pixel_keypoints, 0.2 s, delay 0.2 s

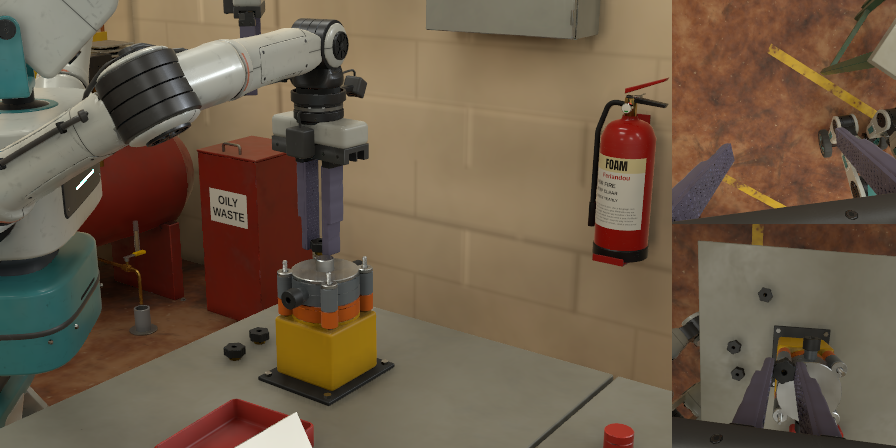R -20 24 1284, 1 95 30, 73 19 -65, 26. L -149 -254 1746, 2 95 30, 1 30 -95, 128. Camera 572, -2 -95 -30

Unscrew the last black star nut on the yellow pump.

R483393500477526488492524514 L414186500
